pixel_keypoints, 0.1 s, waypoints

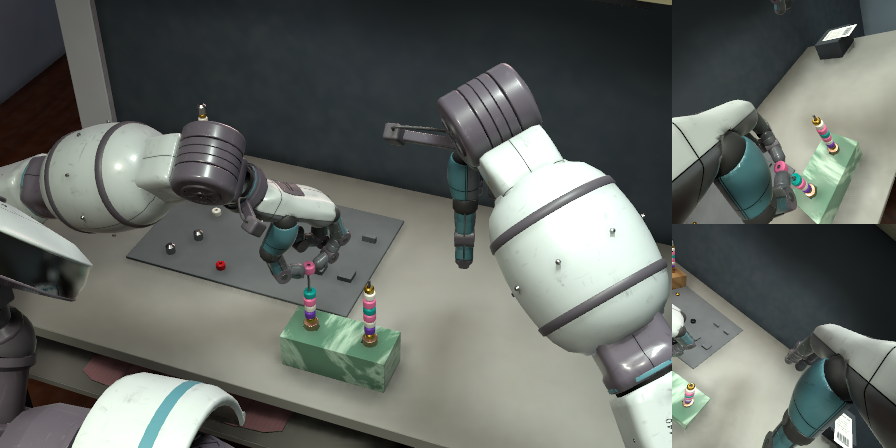R 171 -7 1250, 3 79 61, 26 -60 76, 119, tips 21 -14 152, 30 130 154, 6 130 155. L -39 66 1403, 4 78 62, -82 38 -43, 3, tips 24 -41 133, 27 -74 135, 8 -55 81. Base. Camera 1071, -3 -79 -61

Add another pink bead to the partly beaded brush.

R642368500t500500500i500500500 L467494514464599512480587514t500501500i500500499m500500500 B500500500
